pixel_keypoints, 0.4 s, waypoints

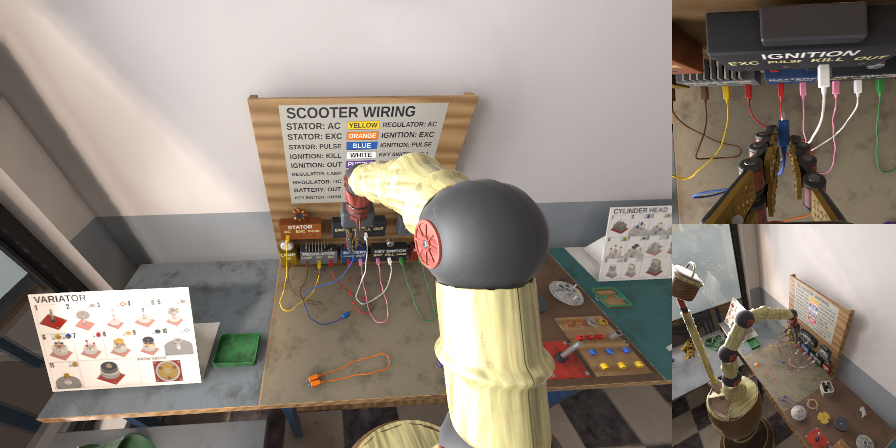R 59 69 855, -1 64 77, 100 -4 4, 11. Base. Camera 863, 0 -76 -65

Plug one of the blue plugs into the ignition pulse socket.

R519491553514526548521525547 B500500500
